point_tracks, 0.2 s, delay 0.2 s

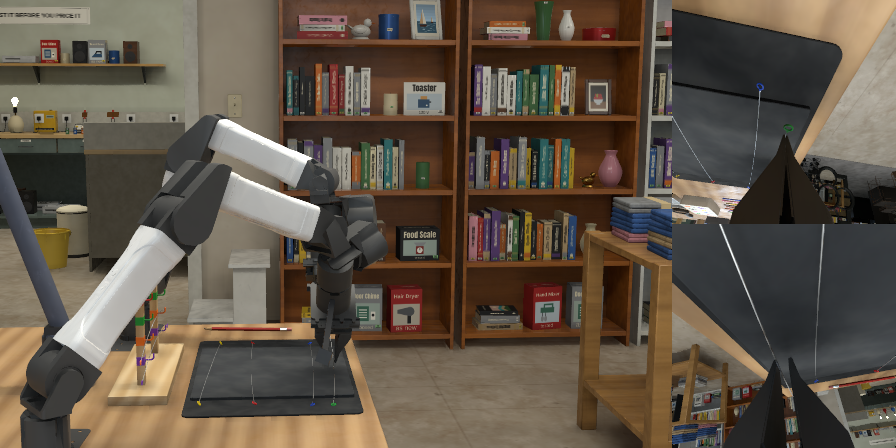R -7 223 1611, -4 70 71, -100 -1 -5, 10. L -18 170 1758, 2 96 -28, 100 -1 5, 0. Camera 1303, 0 -99 -14
0: (333.5, 309.9, 1.526)
1: (339.6, 355.1, 1.612)
2: (321.8, 355.1, 1.611)
10: (324.0, 252.3, 1.792)
11: (330.7, 315.4, 1.758)
12: (319.8, 315.5, 1.757)

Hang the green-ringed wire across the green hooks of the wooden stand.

0: (332.9, 308.8, 1.527)
1: (336.1, 353.9, 1.613)
2: (324.2, 353.9, 1.612)
10: (324.0, 252.3, 1.791)
11: (330.7, 315.3, 1.758)
12: (319.8, 315.5, 1.757)
